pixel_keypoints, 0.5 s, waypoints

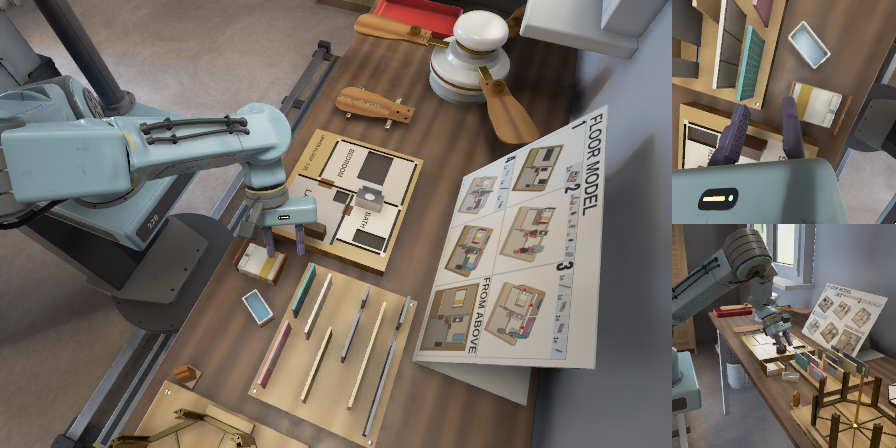R -106 43 653, 5 89 45, -100 7 -4, 39. Base. Camera 688, 0 -50 -87

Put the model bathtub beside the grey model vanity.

R379512464428585484396613463 B500500500
